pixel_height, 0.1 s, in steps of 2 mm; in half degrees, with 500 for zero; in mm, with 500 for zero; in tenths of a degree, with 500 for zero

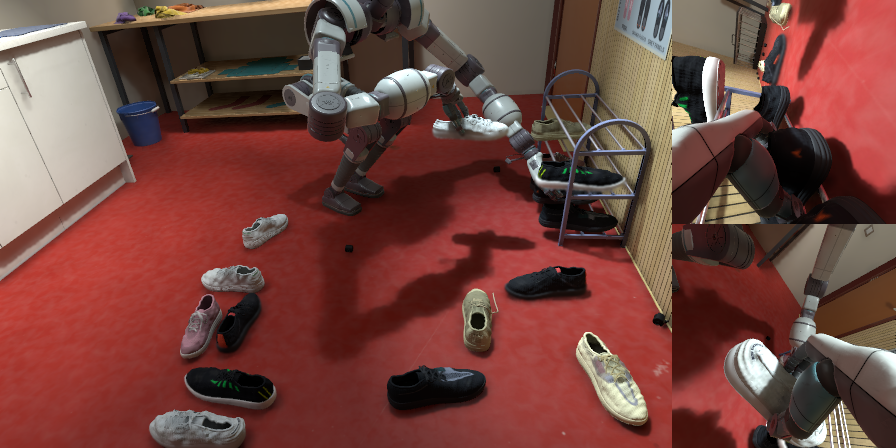R 407 638 1690, 39 91 -14, 34 0 94, 68, tips 22 14 153, 30 103 155, 6 103 155. L 829 1008 1798, 64 75 -14, 20 1 98, 83, tips 21 -6 153, 30 -110 155, 6 -110 155. Base. Camera 1109, -6 51 86, 99 11 0

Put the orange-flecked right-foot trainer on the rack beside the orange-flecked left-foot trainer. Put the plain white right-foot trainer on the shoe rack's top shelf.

R469125236500500499485t501525497i500484499m499491498 L553187057500500500504t500502500i500498500m500498500 B500500500
